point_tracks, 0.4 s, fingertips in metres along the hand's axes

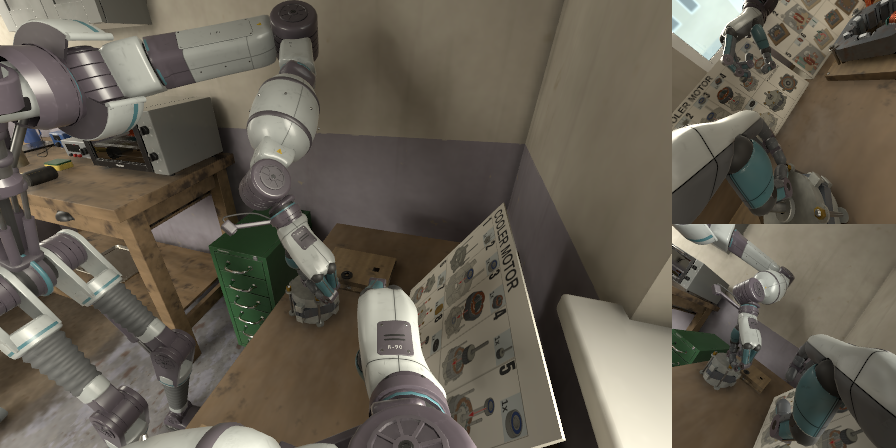R 63 160 437, 11 42 90, 7 -91 41, 19, tips 24 31 133, 25 86 135, 8 54 93. L -33 148 641, 17 78 61, -70 -34 63, 0, tips 24 -48 132, 28 -68 134, 9 -54 81. Base. Camera 535, -4 -86 -51
0: (381.0, 325.2, 0.329)
1: (378.6, 350.0, 0.429)
2: (378.9, 321.0, 0.445)
3 thumb: (0.024, 0.031, 0.133)
4 index: (0.025, 0.086, 0.135)
5 middle: (0.008, 0.054, 0.093)
10: (306.1, 252.3, 0.569)
11: (316.1, 291.1, 0.648)
12: (322.4, 295.7, 0.635)
13 thumb: (0.024, -0.048, 0.132)
14 index: (0.028, -0.068, 0.134)
15 middle: (0.009, -0.054, 0.081)
base: (0.000, 0.000, 0.000)

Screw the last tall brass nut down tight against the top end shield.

0: (380.5, 328.0, 0.330)
1: (377.9, 352.0, 0.430)
2: (378.3, 323.0, 0.446)
3 thumb: (0.024, 0.030, 0.133)
5 middle: (0.008, 0.055, 0.093)
10: (309.2, 254.3, 0.567)
11: (313.8, 292.9, 0.647)
12: (322.5, 295.2, 0.640)
13 thumb: (0.023, -0.042, 0.133)
14 index: (0.026, -0.073, 0.135)
15 middle: (0.009, -0.054, 0.085)
